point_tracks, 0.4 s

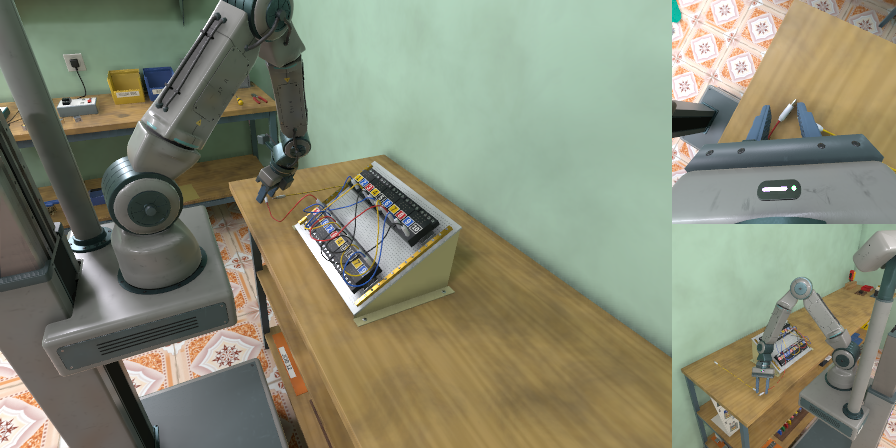R -203 -83 1111, -45 56 69, 54 -44 72, 37. Base. Camera 564, 1 -84 -55
0: (279.7, 166.8, 1.028)
1: (258.2, 198.2, 1.090)
2: (271.5, 190.6, 1.131)
base: (0.000, 0.000, 0.000)

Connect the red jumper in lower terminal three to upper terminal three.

0: (280.1, 169.3, 1.031)
1: (258.7, 200.5, 1.094)
2: (271.9, 192.8, 1.135)
